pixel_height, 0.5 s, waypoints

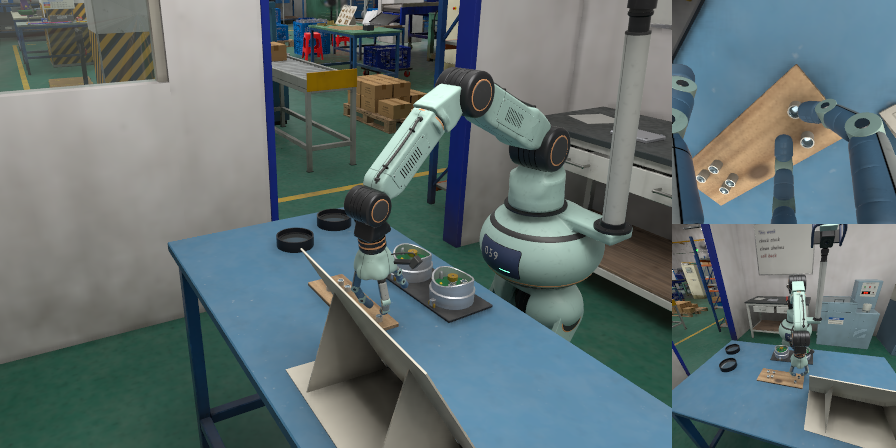R 96 696 1173, 13 98 12, -70 18 -69, 72, tips 0 -87 145, 20 11 147, -20 11 147. Base. Camera 749, 0 39 92, 100 0 0

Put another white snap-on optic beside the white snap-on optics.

R381311028500500500501t500499500i500500500m500500500 B500500500
